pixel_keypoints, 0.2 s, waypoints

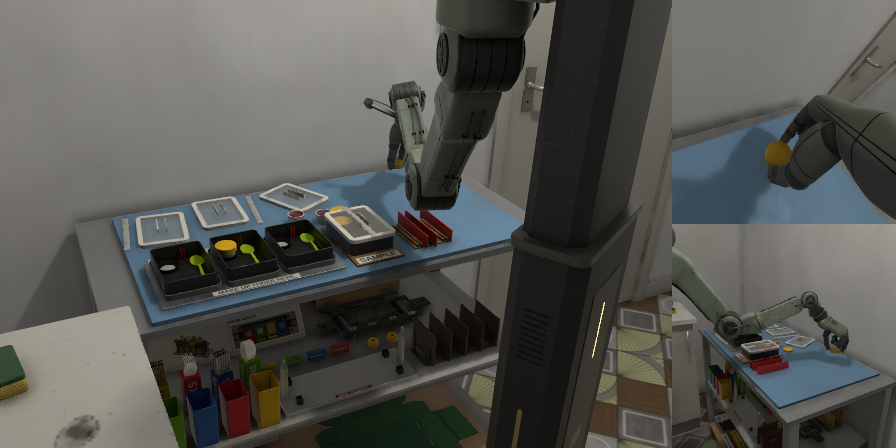R 172 -182 1907, -19 82 54, 48 -40 78, 29, tips 19 21 148, 20 83 150, 8 54 78, -13 51 69. Base. Camera 1599, 1 -89 -45

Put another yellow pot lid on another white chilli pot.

R557349483545411485549405480t500508499i500495499m500500500r500500500 B500500500
